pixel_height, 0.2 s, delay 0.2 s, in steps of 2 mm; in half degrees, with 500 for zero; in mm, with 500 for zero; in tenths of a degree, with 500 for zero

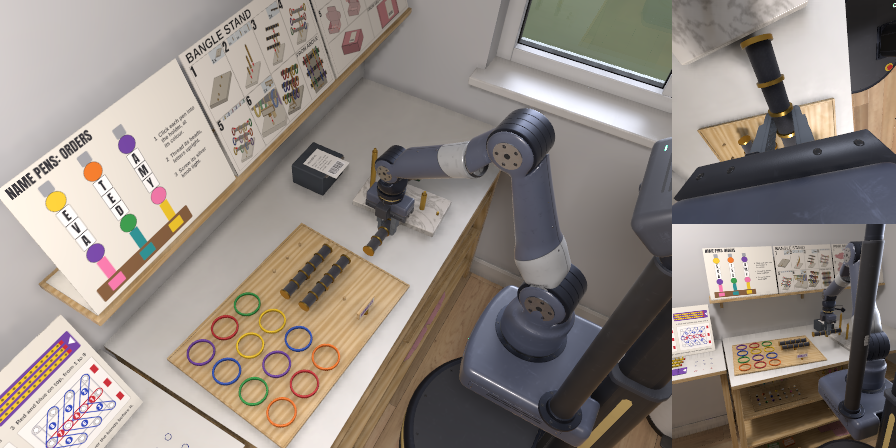R 134 1151 940, 0 100 0, 83 0 -55, 25. Base. Camera 2078, 0 77 64, 100 0 0

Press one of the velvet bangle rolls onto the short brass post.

R415198468498494501477 B500500500
